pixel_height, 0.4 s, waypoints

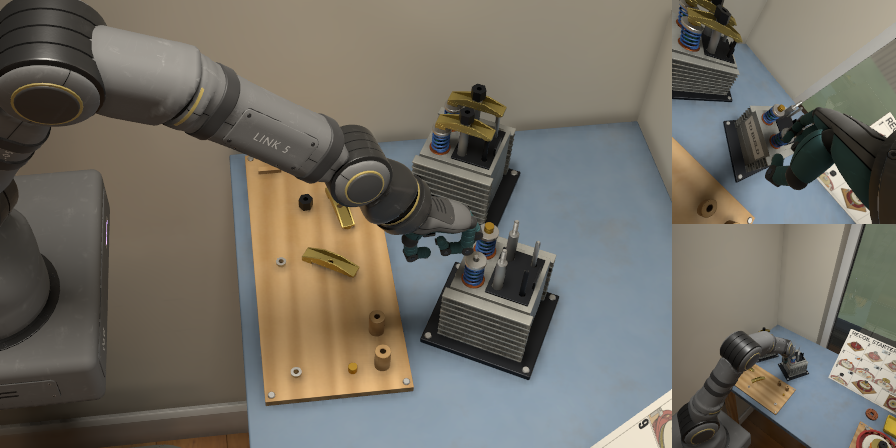R 119 935 734, 0 100 1, 98 0 20, 11, tips 15 22 90, 15 56 91, 6 36 62. Base. Camera 1071, 0 77 64, 100 0 0

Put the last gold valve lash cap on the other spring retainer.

R376328063500557501499t500500500i500500500m500500500 B500500500
